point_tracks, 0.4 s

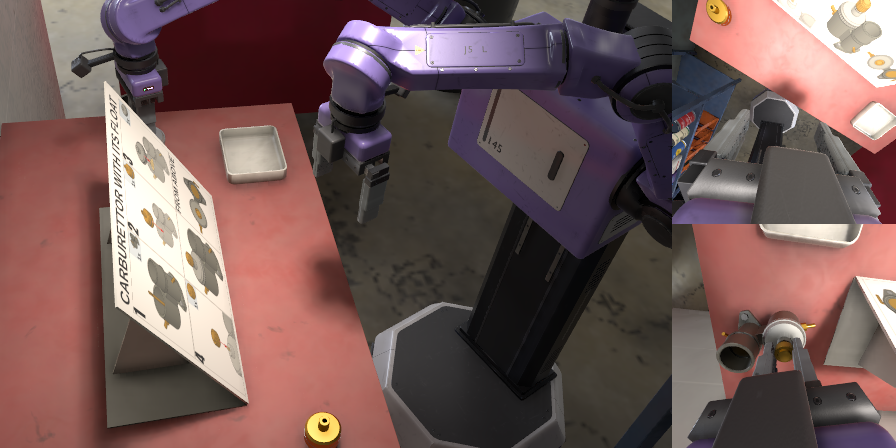R -338 -177 1302, -10 68 72, 50 66 -55, 26. L 12 -48 1015, -10 68 72, -58 -63 52, 94. Base. Camera 947, 10 -68 -72
0: (136.1, 64.8, 1.215)
1: (137.9, 114.5, 1.314)
2: (147.3, 129.8, 1.289)
10: (354.2, 119.0, 0.929)
11: (320.3, 163.5, 1.045)
12: (369.4, 213.7, 0.986)
base: (0.000, 0.000, 0.000)

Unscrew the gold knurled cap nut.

0: (135.9, 65.1, 1.215)
1: (142.8, 111.3, 1.322)
2: (142.2, 133.5, 1.282)
10: (354.1, 119.0, 0.929)
11: (320.2, 163.5, 1.045)
12: (369.3, 213.8, 0.986)
